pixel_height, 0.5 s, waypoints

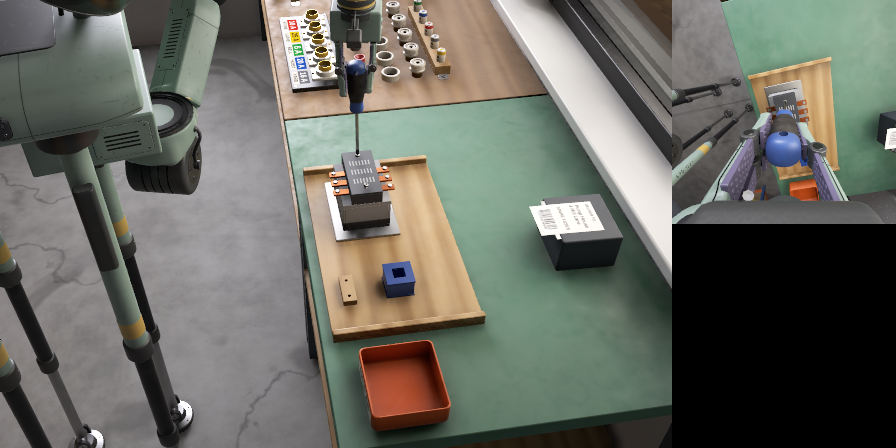R 25 739 1138, 0 100 0, 100 0 -7, 31. Base. Camera 1012, -1 69 72, 100 1 0

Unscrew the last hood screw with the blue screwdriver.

R357082271500361500491 B501499500
